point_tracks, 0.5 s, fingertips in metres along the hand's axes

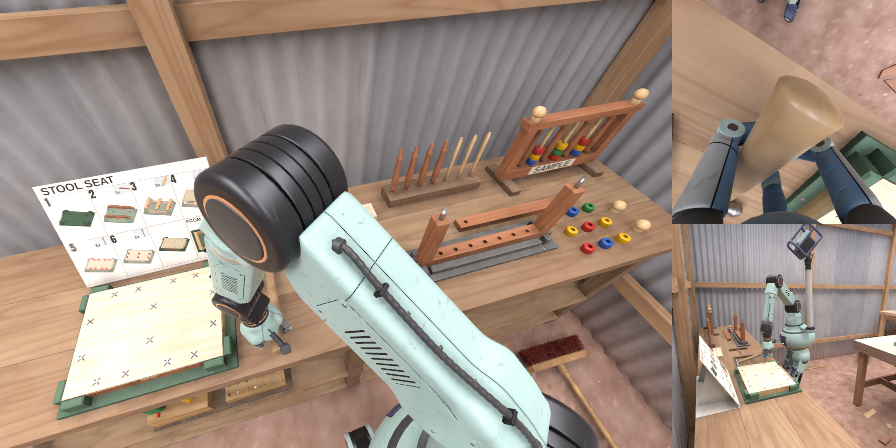R -159 289 739, 9 64 77, -96 27 -11, 16, tips 0 2 123, -23 4 121, -5 -22 134. Base. Head -16 51. Camera 1555, 0 -63 -78
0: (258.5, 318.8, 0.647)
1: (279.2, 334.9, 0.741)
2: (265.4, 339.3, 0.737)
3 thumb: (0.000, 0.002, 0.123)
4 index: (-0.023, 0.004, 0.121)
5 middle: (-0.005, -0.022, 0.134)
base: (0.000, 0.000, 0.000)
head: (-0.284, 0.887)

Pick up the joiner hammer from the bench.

0: (262.0, 319.8, 0.647)
1: (275.3, 336.4, 0.742)
2: (267.1, 338.7, 0.738)
3 thumb: (0.000, -0.007, 0.136)
4 index: (0.004, 0.002, 0.026)
5 middle: (-0.005, -0.003, 0.018)
